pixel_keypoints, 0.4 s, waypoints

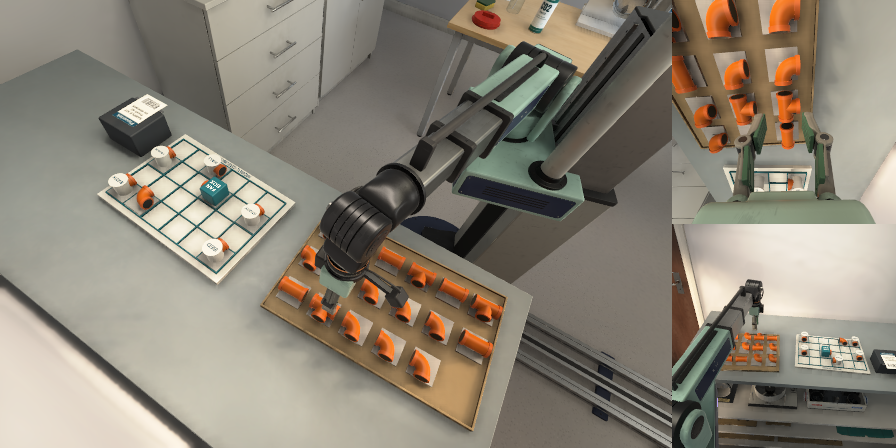R 3 129 626, -10 55 83, -51 69 -52, 46. Base. Camera 711, 10 -55 -83

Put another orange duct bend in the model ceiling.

R603654495586659496573706496 B500500500
